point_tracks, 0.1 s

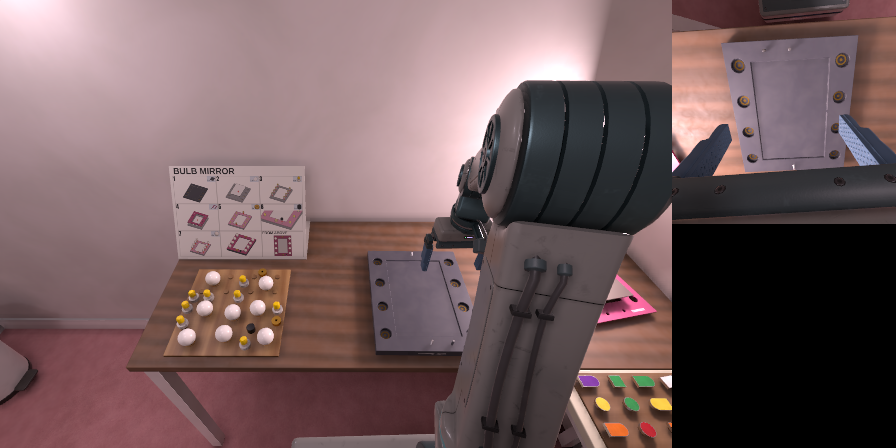R 256 89 700, 0 75 67, -100 2 -2, 110. Base. Camera 782, 0 -75 -67
0: (465.6, 222.7, 0.620)
1: (479.8, 262.6, 0.701)
2: (421.5, 263.6, 0.699)
base: (0.000, 0.000, 0.000)

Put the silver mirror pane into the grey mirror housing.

0: (465.7, 222.8, 0.619)
1: (479.9, 262.7, 0.700)
2: (421.6, 263.8, 0.698)
base: (0.039, 0.001, 0.046)
